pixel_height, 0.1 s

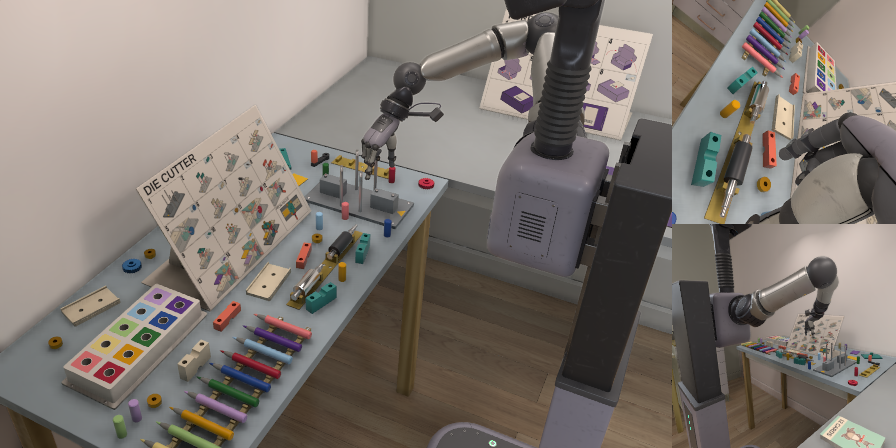R 97 821 1333, 1 100 -2, -74 0 -67, 43, tips 13 1 106, 13 76 107, 5 37 62, -9 33 55. Base. Camera 1007, 0 59 81, 100 0 0

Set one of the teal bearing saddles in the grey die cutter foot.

R370179165492484490513t500491499i500509498m500500500r500500500 B500500500
